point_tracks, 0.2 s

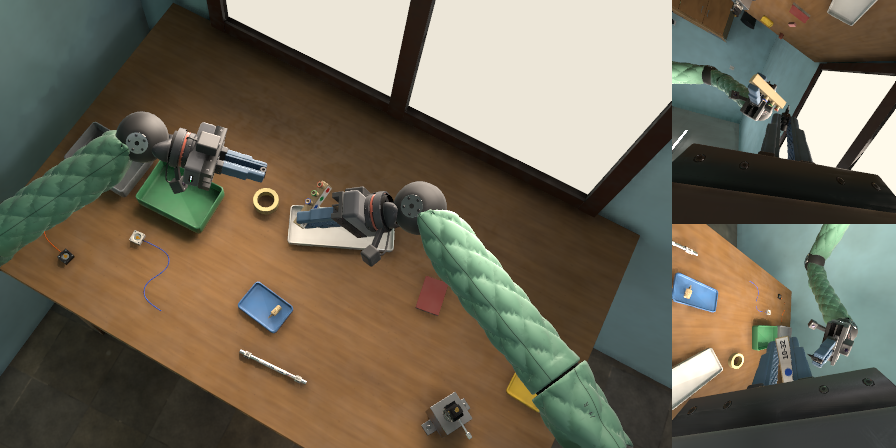R -51 -7 1271, -91 9 41, -42 -31 -85, 17. L -137 -93 1277, 95 27 12, 16 -80 58, 11. Camera 1471, 4 -37 -93
0: (369.3, 212.5, 1.221)
1: (311.0, 222.2, 1.287)
2: (301.4, 215.6, 1.255)
10: (191.2, 150.9, 1.262)
11: (259.4, 163.8, 1.285)
12: (255.6, 176.9, 1.268)

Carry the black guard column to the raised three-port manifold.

0: (365.8, 208.3, 1.227)
1: (301.6, 209.5, 1.273)
2: (297.9, 205.2, 1.255)
10: (190.9, 145.0, 1.268)
11: (258.8, 155.8, 1.272)
12: (255.9, 164.9, 1.262)
